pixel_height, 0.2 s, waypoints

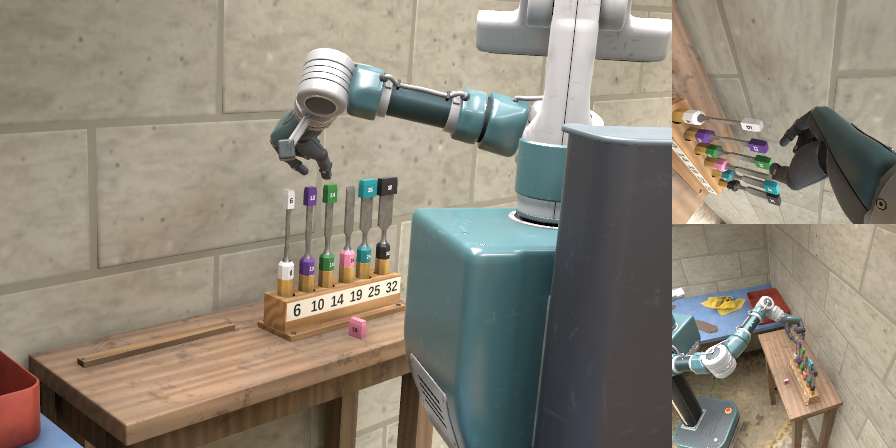R -23 242 1349, 40 72 57, -81 -2 58, 16, tips 15 25 125, 15 68 126, 6 43 74, -10 40 66, -22 40 58. Base. Camera 502, 1 24 97, 100 -5 0

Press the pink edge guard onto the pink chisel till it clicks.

R323162273499468499499t500500500i499500500m500500500r500500500l501500500 B500500500
